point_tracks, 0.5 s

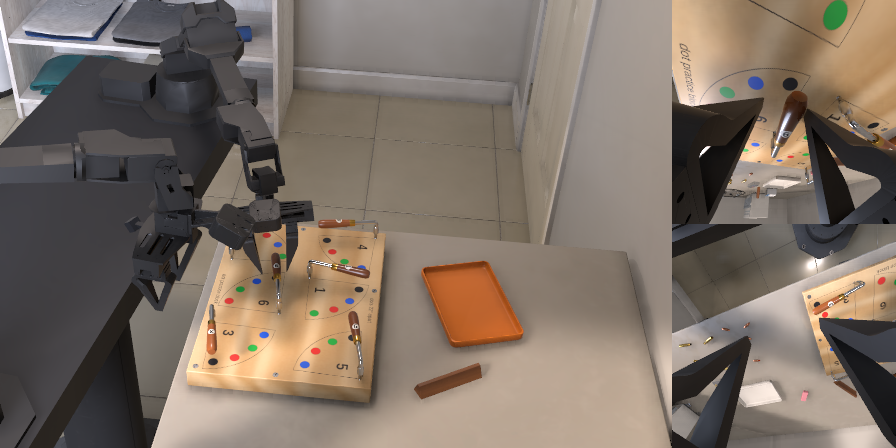R -224 87 1249, -6 82 57, 21 -55 81, 66. L -104 70 1541, 9 94 34, 99 -11 4, 40. Camera 1034, 3 -79 -61
0: (165.1, 214.2, 1.181)
1: (157.6, 307.4, 1.214)
2: (180.1, 268.9, 1.284)
10: (264.4, 197.0, 1.500)
11: (290.7, 263.1, 1.542)
12: (254.8, 267.1, 1.540)

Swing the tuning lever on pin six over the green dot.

0: (165.1, 214.3, 1.181)
1: (157.6, 307.5, 1.214)
2: (180.1, 269.0, 1.284)
10: (267.1, 197.2, 1.502)
11: (284.2, 264.2, 1.543)
12: (267.0, 266.2, 1.542)
